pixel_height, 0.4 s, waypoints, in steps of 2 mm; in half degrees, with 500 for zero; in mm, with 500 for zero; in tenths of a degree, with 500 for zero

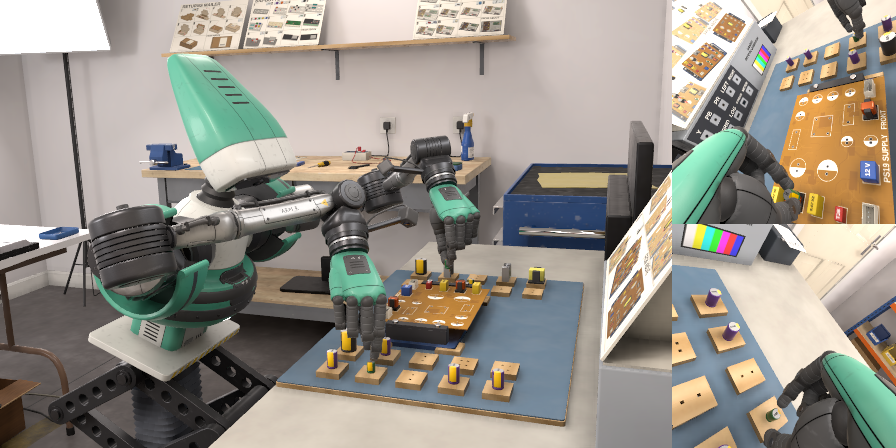R 38 379 954, 1 100 -2, 18 -2 -98, 13, tips 15 27 125, 16 66 126, 6 43 73, -10 40 66, -22 39 59. L 196 331 1250, 1 100 -3, -28 3 96, 1, tips 15 -35 124, 16 -57 125, 7 -45 63, -10 -42 56, -22 -41 51. Base. Camera 1282, -1 20 98, 100 3 0

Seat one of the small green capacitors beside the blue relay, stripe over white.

R369356445499505500499t500499500i500500500m500500500r500500500l500500500 L427261476500562500499t501489497i501511496m500500500r500500500l501501500 B499500500
